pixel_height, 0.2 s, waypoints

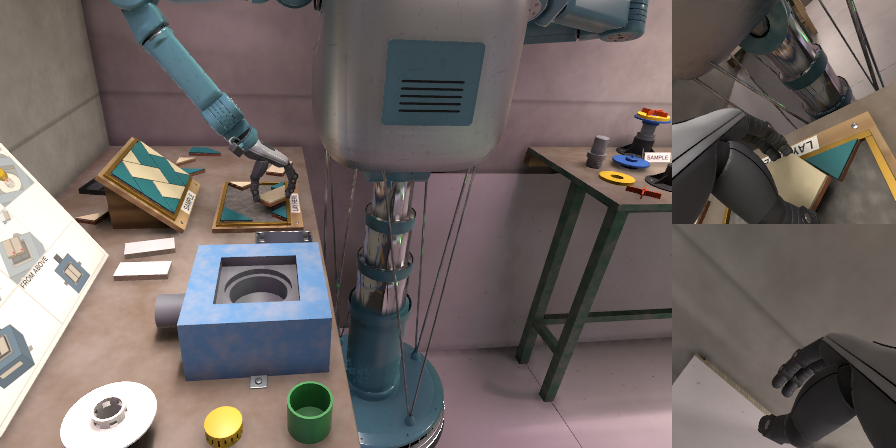R 414 278 1396, 0 100 0, -13 0 99, 32, tips 15 23 124, 24 70 125, 7 70 126. L -128 440 967, 0 100 0, -87 0 -49, 63, tips 16 -5 124, 24 -80 125, 6 -87 125. Base. Camera 490, 2 47 88, 100 -5 0

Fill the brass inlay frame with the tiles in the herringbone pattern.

Rt500500500i500500500m500500500 L272194048499500500485t501487500i499506499m500506499 B500500500
